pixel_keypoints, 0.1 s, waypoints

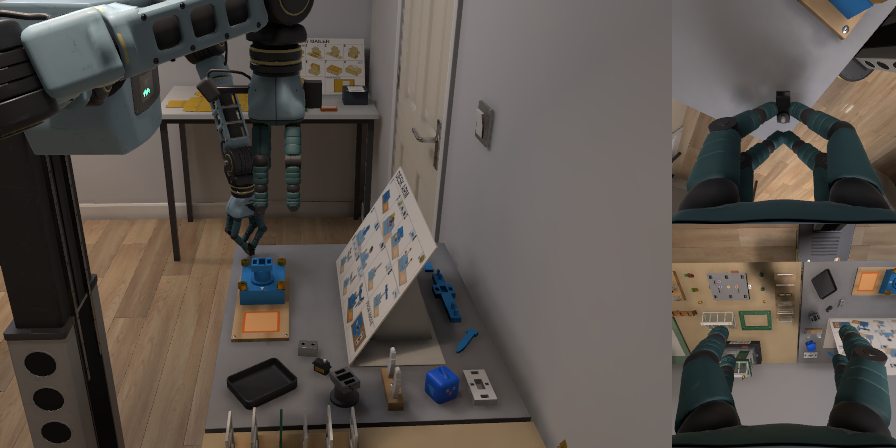R -72 -56 766, -2 90 43, -7 -43 90, 112, tips 19 -66 131, 19 66 131, -19 66 131, -19 -66 131. L -233 46 1578, -2 90 43, -81 24 -54, 8, tips 19 11 130, 19 -13 130, -19 -5 130, -19 5 130. Base. Camera 1572, 2 -90 -43

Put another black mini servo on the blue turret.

R440289499441464499443405499t500500500i500500500m500500500r500500500 L410452451411522451413517454t500485493i500523487m500522487r500478487 B500500500
